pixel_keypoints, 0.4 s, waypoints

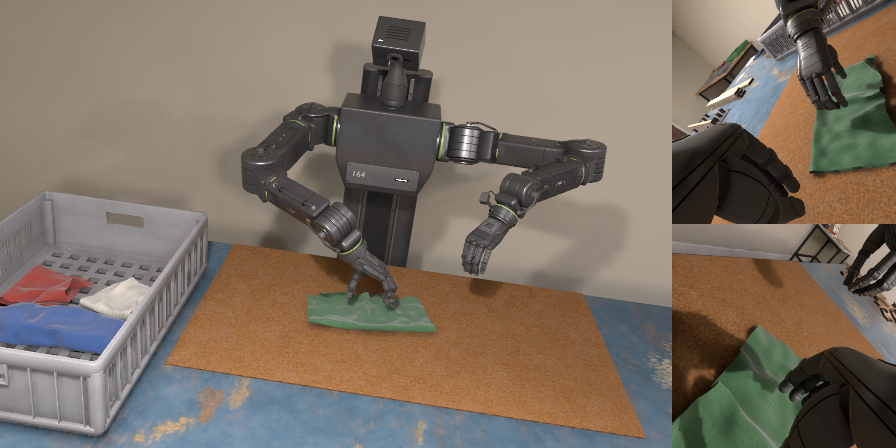R 75 158 1510, -10 90 41, 99 6 11, 68, tips 13 -6 104, 18 74 105, 3 74 105, -10 75 102, -24 81 89. L 298 95 1506, -18 92 34, 71 -12 70, 5, tips 13 -30 105, 17 -47 106, 3 -48 105, -10 -48 103, -23 -50 92. Base. Camera 807, 10 -90 -41

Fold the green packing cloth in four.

R538539503517609503547612502t500516501i500492500m500494500r500497500l501493502 L647488500637561502629564498t500500500i500500500l500500500
